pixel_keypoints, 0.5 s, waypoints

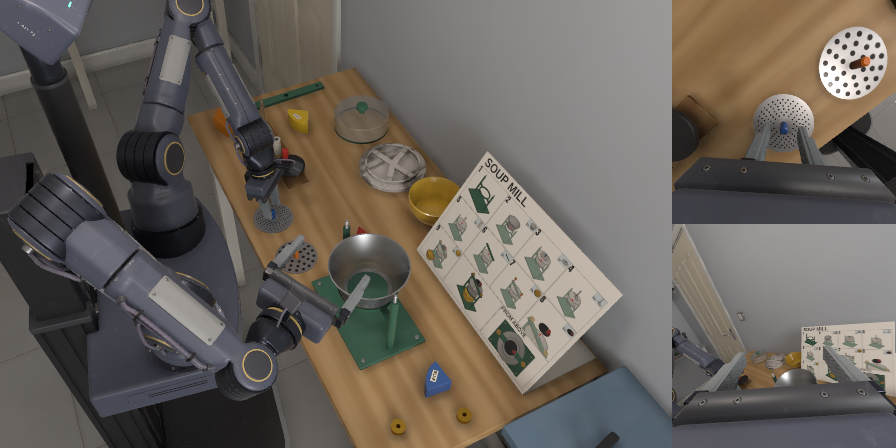R -9 62 1004, 50 -61 62, 84 51 -18, 110. L -160 -41 1601, 10 68 73, -34 71 -62, 38. Base. Camera 1225, 0 -65 -76

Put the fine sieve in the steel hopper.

R451638500458525500528590500 L427431510431495510441471510 B500500500
